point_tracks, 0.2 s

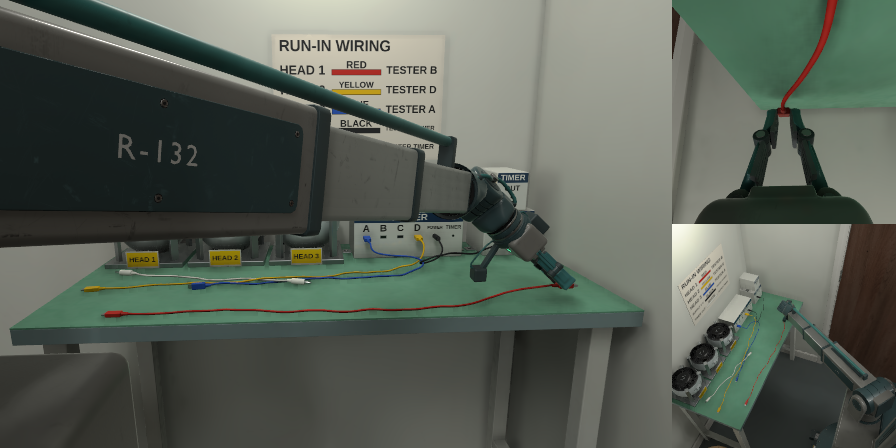R 397 94 793, 74 63 22, -11 -22 97, 15. Base. Camera 313, -1 -98 -22
0: (514.5, 233.8, 0.767)
1: (564.9, 279.5, 0.776)
2: (553.2, 273.0, 0.810)
base: (0.000, 0.000, 0.000)

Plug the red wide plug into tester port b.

0: (485.6, 221.8, 0.781)
1: (527.9, 262.4, 0.815)
2: (520.4, 259.3, 0.834)
base: (0.000, 0.000, 0.001)
